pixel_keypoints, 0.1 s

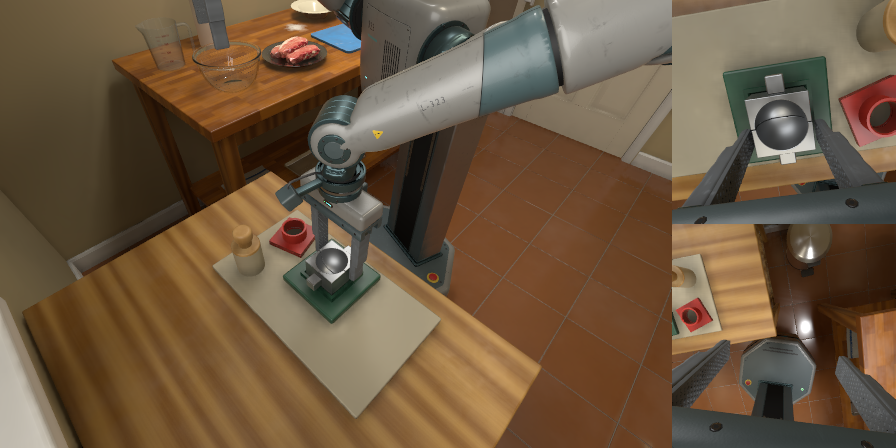R -225 -355 638, 0 68 73, -44 -66 61, 128. L 4 61 630, -1 68 74, -71 -53 47, 74. Camera 1447, 1 -68 -73

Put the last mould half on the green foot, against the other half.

R356110500385227500367188500 L503479499481524503524575495
